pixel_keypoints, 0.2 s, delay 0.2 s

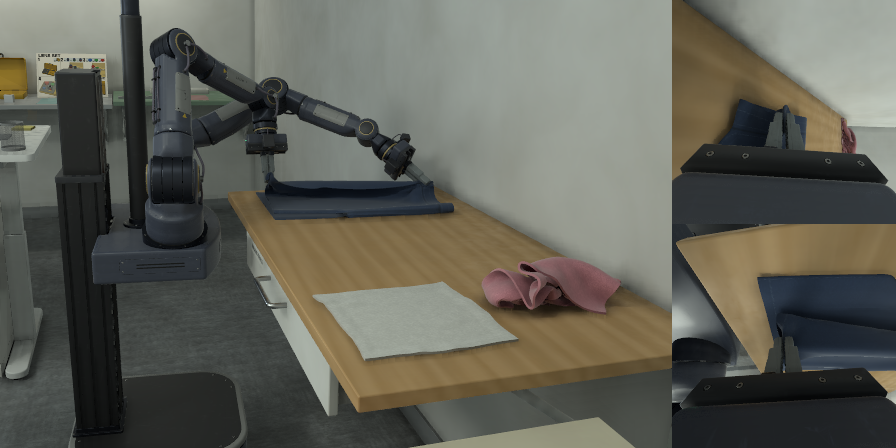R -186 -128 1918, 8 99 -13, 96 -5 26, 3. L 249 -119 1949, 70 65 -28, 21 -56 -80, 5. Base. Camera 1354, 3 -96 -28

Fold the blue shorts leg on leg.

R429376504426439504438438505 L556400503587437505585442501 B500500500
